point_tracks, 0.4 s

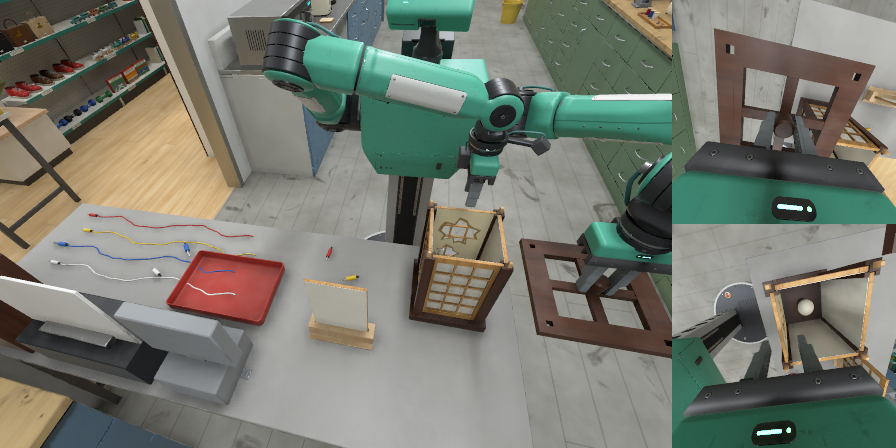R 301 -67 707, 8 68 73, -24 72 -65, 40. L 425 99 516, 7 68 73, -97 -11 20, 27. Base. Camera 819, -8 -68 -73
0: (483.9, 147.1, 0.620)
1: (469.2, 184.6, 0.727)
2: (470.3, 202.3, 0.688)
10: (642.5, 235.8, 0.429)
11: (579.6, 281.8, 0.521)
12: (612.2, 285.9, 0.512)
base: (0.000, 0.000, 0.000)

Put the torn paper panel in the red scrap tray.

0: (481.5, 151.9, 0.632)
1: (467.4, 188.9, 0.737)
2: (468.4, 205.0, 0.701)
10: (642.2, 235.1, 0.429)
11: (588.7, 282.5, 0.518)
12: (602.7, 284.3, 0.514)
